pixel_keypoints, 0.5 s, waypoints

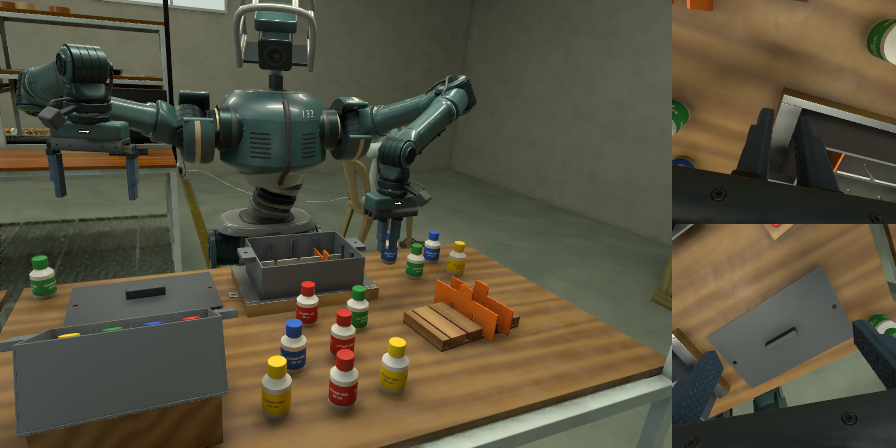R -419 -58 781, -7 95 32, -99 -3 -11, 110. L 114 49 990, -6 94 33, -90 9 -42, 19. Base. Camera 492, 6 -95 -32

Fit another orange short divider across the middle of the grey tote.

R255346500 L636484423618568423634563430 B500500500
